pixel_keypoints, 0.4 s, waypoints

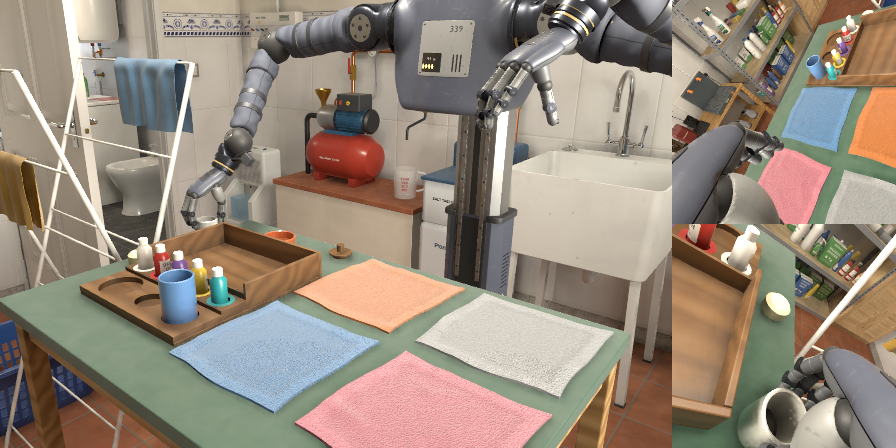R -330 -4 1460, 1 95 31, -85 17 -50, 47, tips 15 15 124, 21 77 126, 4 77 126, -13 71 122, -28 72 110. L 280 -161 878, 1 95 31, 98 -6 16, 96, tips 15 12 123, 21 -106 124, 4 -106 125, -13 -107 122, -28 -104 102. Base. Camera 507, -1 -95 -32

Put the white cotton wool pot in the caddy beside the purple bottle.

R366420497380486495360491500t500508499i499495499m501496499r500500500l500500500 L687220500 B500500500
